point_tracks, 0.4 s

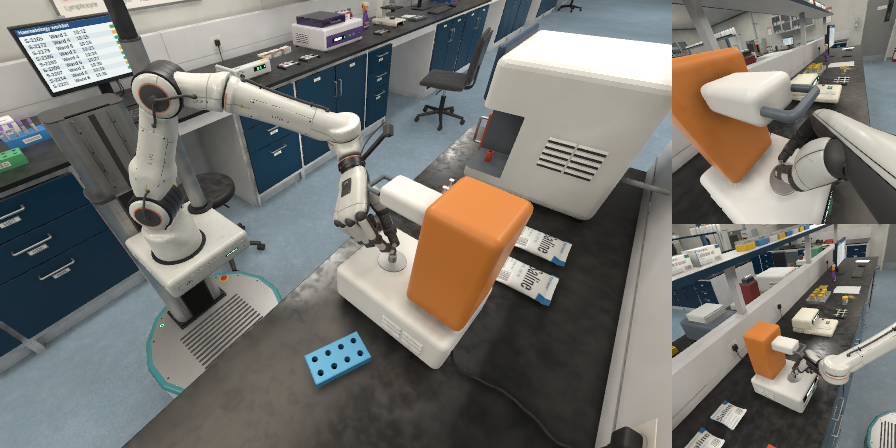R 131 42 718, 63 73 24, -47 62 -63, 0, tips 19 60 176, 23 87 178, 9 63 94, -15 59 84, -31 58 76. Camera 703, -2 -73 -68
0: (359.8, 202.4, 0.689)
1: (393.1, 238.3, 0.724)
2: (390.0, 244.0, 0.712)
3: (0.019, 0.060, 0.176)
4: (0.023, 0.087, 0.178)
5: (0.009, 0.063, 0.094)
6: (-0.015, 0.059, 0.084)
7: (-0.031, 0.058, 0.076)

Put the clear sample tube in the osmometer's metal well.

0: (360.1, 205.4, 0.695)
1: (393.0, 240.8, 0.731)
2: (390.0, 246.4, 0.719)
3: (0.021, 0.065, 0.175)
4: (0.023, 0.083, 0.177)
6: (-0.015, 0.060, 0.084)
7: (-0.030, 0.058, 0.076)
